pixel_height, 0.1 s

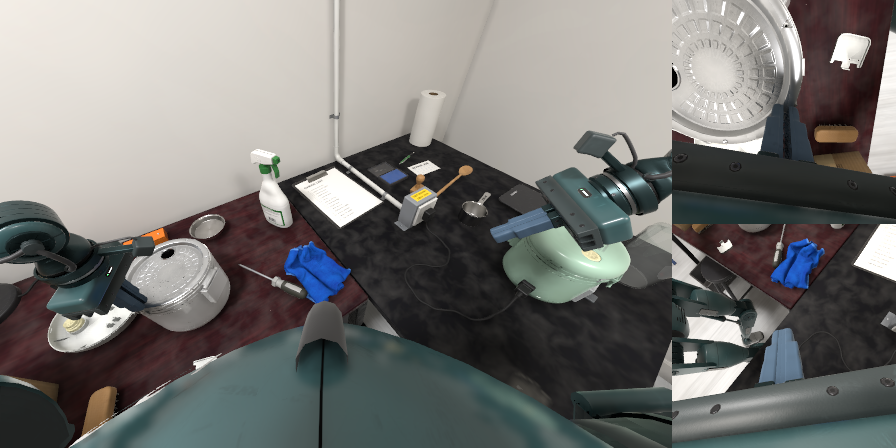R 274 284 239, -70 71 8, 13 1 99, 0. L -379 415 178, -1 100 0, 21 1 -98, 4. Base. Head -2 47. Camera 579, 0 74 68, 100 0 0

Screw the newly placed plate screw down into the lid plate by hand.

R500233296500500500503 L135301166500556501496 B500500500
